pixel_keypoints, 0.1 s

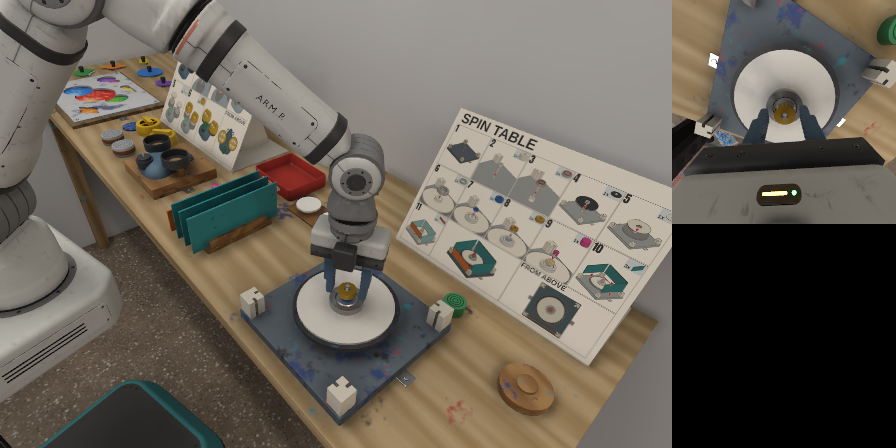R 18 103 691, -4 79 61, 96 21 -20, 44. Base. Camera 1443, 4 -79 -61

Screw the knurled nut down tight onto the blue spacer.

R515506501491598480529588520 B500500500
